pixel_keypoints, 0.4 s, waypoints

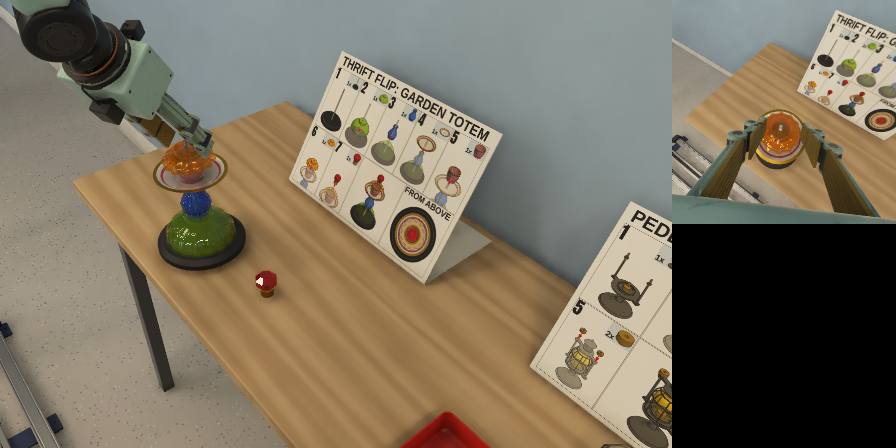R -260 -145 1046, 23 31 92, 91 27 -32, 68. Base. Camera 807, 1 -77 -64

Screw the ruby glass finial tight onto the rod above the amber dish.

R327344444337398446382419444 B500501500
